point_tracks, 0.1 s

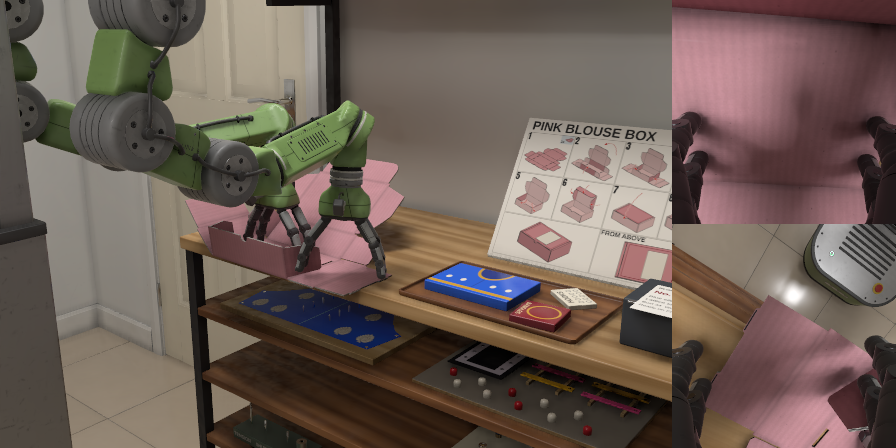R 10 76 1366, -5 98 20, -99 -7 12, 126, tips 18 -74 147, 18 74 147, -18 73 147, -18 -74 147. L -118 49 1548, 2 96 29, -76 -17 62, 126, tips 18 75 146, 18 -75 146, -18 -75 147, -18 74 147. Base. Camera 1266, -1 -96 -28
0: (344.1, 200.2, 1.343)
1: (380.4, 268.1, 1.358)
2: (301.3, 261.6, 1.375)
3: (0.018, -0.074, 0.147)
4: (0.018, 0.074, 0.147)
5: (-0.018, 0.073, 0.147)
6: (-0.018, -0.074, 0.147)
10: (275.4, 190.5, 1.514)
11: (253.4, 240.2, 1.593)
12: (304.1, 253.5, 1.503)
13: (0.018, 0.075, 0.146)
14: (0.018, -0.075, 0.146)
15: (-0.018, -0.075, 0.147)
16: (-0.018, 0.074, 0.147)
base: (0.000, 0.000, 0.000)

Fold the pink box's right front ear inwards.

0: (343.4, 194.4, 1.369)
1: (379.0, 261.1, 1.384)
2: (301.4, 254.7, 1.401)
3: (0.018, -0.073, 0.147)
6: (-0.018, -0.073, 0.147)
10: (274.6, 197.3, 1.518)
11: (253.4, 247.0, 1.594)
12: (301.5, 260.0, 1.508)
13: (0.017, 0.067, 0.149)
14: (0.018, -0.070, 0.148)
15: (-0.018, -0.072, 0.148)
16: (-0.018, 0.072, 0.148)
